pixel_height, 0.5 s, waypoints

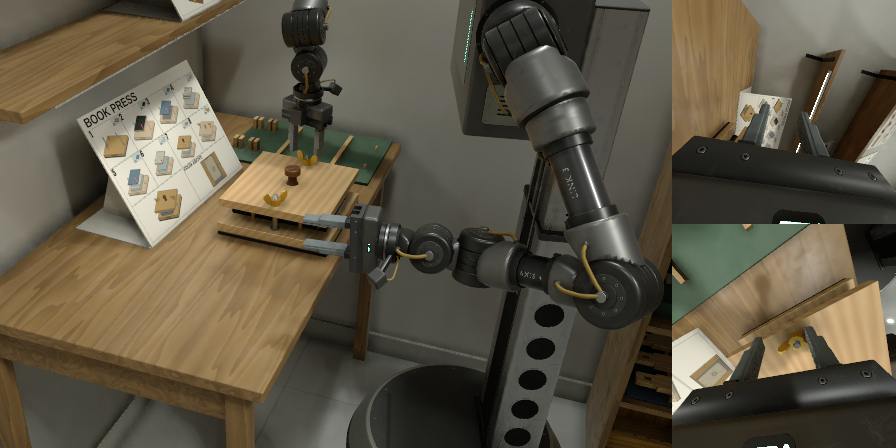R -30 730 1553, -1 100 0, 83 1 -55, 57. L -6 656 1065, -97 5 23, -5 -100 -1, 40. Base. Camera 854, 3 51 86, 100 -6 0

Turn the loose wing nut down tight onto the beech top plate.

R286152123500485499501 L310231198 B500500500
